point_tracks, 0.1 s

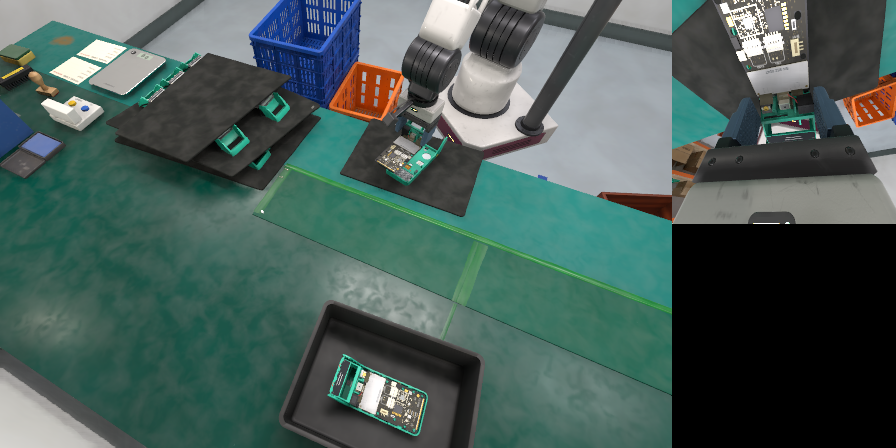R 200 -239 869, 1 51 86, -75 -56 34, 67. Camera 740, -1 -51 -86
0: (422.8, 90.7, 0.765)
1: (427.0, 138.3, 0.854)
2: (398.9, 122.6, 0.883)

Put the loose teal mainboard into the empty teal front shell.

0: (435.6, 88.3, 0.780)
1: (437.0, 134.6, 0.869)
2: (412.6, 120.7, 0.897)
